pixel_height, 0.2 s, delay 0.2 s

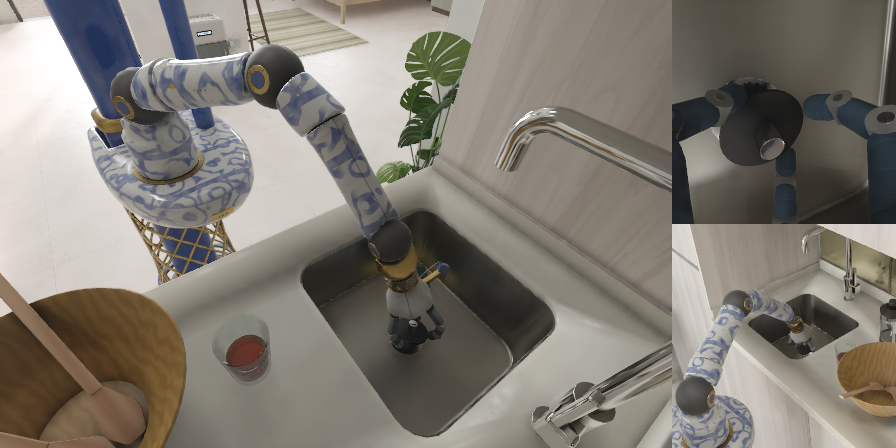R 195 657 325, 36 91 -21, -5 -20 -98, 53, tips 0 -40 146, 21 13 143, -33 21 146. Camera 710, 2 72 69, 100 -3 0

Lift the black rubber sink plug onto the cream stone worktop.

R415308144500504501485t500508498m508488497
